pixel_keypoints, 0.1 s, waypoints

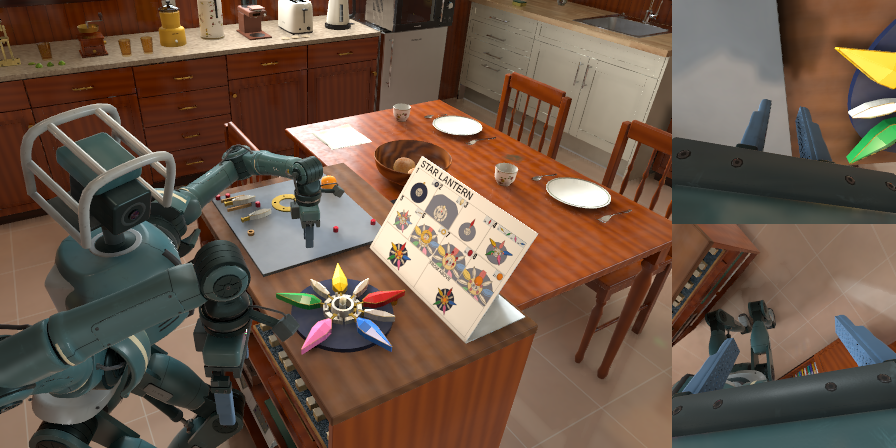R -149 232 788, -3 83 55, -1 55 -83, 110. L -74 41 1444, -2 83 56, 17 55 -82, 30. Base. Camera 911, 2 -83 -55

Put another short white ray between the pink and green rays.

R392645500 L452441545455505542451489544 B499500500
